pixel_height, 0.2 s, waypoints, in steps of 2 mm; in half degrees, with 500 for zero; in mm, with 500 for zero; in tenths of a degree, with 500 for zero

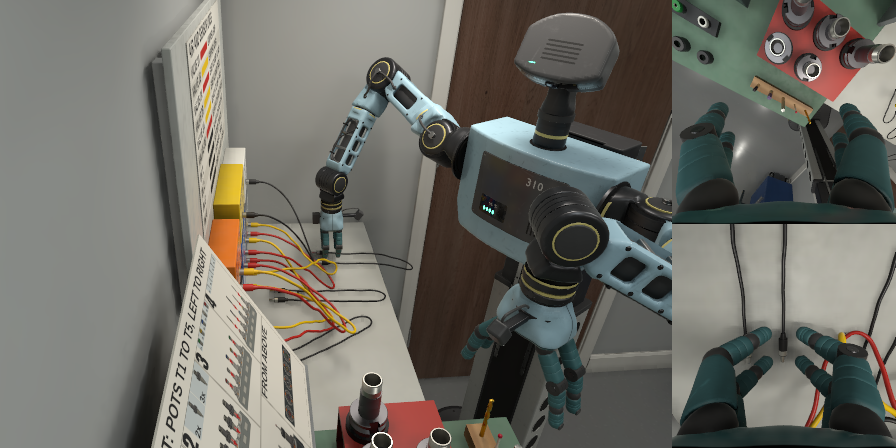R 26 792 1239, 4 100 0, 11 0 -99, 25, tips 19 -20 131, 19 20 131, -19 21 131, -19 -21 131. L 257 471 459, 0 100 0, -60 0 80, 112, tips 19 66 131, 19 -66 131, -19 -66 131, -19 66 131. Base. Camera 1646, 3 49 87, 100 -5 0

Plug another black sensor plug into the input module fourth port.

R330260407500500500501t500500500i500500500m500500500r500499500 L517374588 B500500500
